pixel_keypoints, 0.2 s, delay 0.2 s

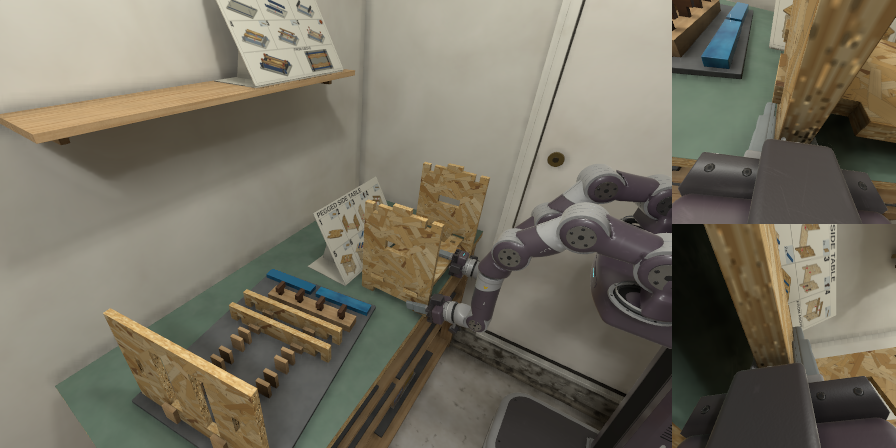R 381 120 1338, -82 -30 49, 0 -85 -52, 23. L 263 270 1188, -76 -7 64, 61 -42 67, 23. Base. Camera 1678, 0 -85 -52

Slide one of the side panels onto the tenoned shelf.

R627561500595549497597539501 L611620516580605510577610523 B500500500
